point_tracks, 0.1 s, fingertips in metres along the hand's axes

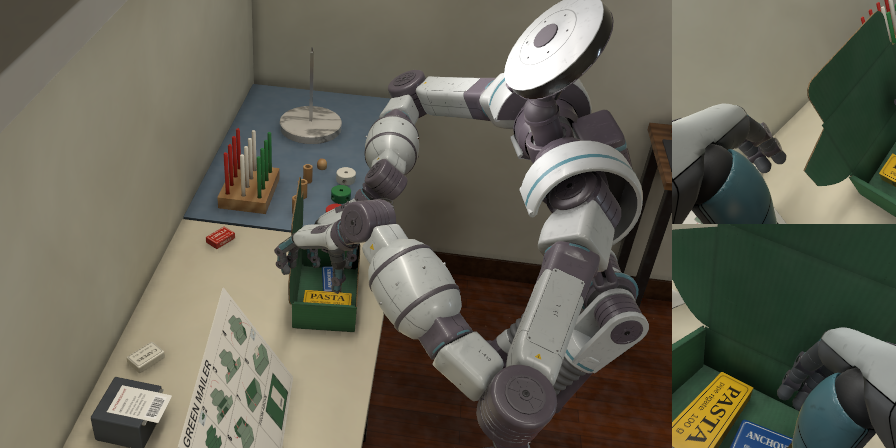R -11 94 2139, -10 92 38, -99 -8 -7, 59, tips 22 17 154, 30 97 155, 6 96 155. L -50 109 1807, -10 77 63, 87 38 -32, 97, tips 21 1 153, 30 -116 154, 6 -117 154. Base. Camera 2243, 3 -80 -60
0: (335.5, 216.3, 2.094)
1: (346.2, 260.5, 2.142)
2: (315.5, 258.3, 2.137)
3 thumb: (0.022, 0.017, 0.154)
4 index: (0.030, 0.097, 0.155)
5 middle: (0.006, 0.096, 0.155)
10: (316.9, 231.2, 1.731)
11: (335.2, 284.1, 1.788)
12: (289.0, 262.7, 1.825)
13 thumb: (0.021, 0.001, 0.153)
14 index: (0.030, -0.116, 0.154)
15 middle: (0.006, -0.117, 0.154)
base: (0.000, 0.000, 0.000)

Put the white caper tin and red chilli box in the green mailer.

0: (336.4, 196.7, 2.088)
1: (348.2, 240.5, 2.140)
2: (318.3, 240.6, 2.126)
3 thumb: (0.022, 0.019, 0.153)
4 index: (0.030, 0.097, 0.154)
5 middle: (0.006, 0.097, 0.155)
10: (306.1, 222.9, 1.725)
11: (325.5, 275.0, 1.785)
12: (275.3, 258.8, 1.807)
